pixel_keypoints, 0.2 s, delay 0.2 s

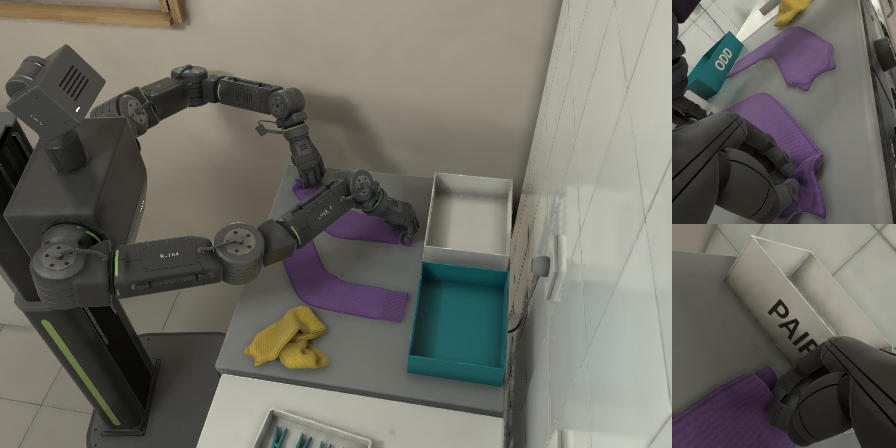R 149 14 1510, 11 66 75, 99 -11 -4, 1, tips 14 36 101, 18 49 104, 4 50 104, -10 47 102, -23 49 92. L -76 -103 1633, 8 69 72, -41 -64 66, 0, tips 14 -36 101, 17 -48 103, 4 -49 103, -10 -48 102, -23 -50 92. Base. Camera 1160, -6 -66 -75

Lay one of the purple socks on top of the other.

R558431475559487477565486477t500506498i499494498m500497499r500498500l500498500 L462360474466415476469422476t500496499i500505499m500501500r500501500l500502500 B500500500
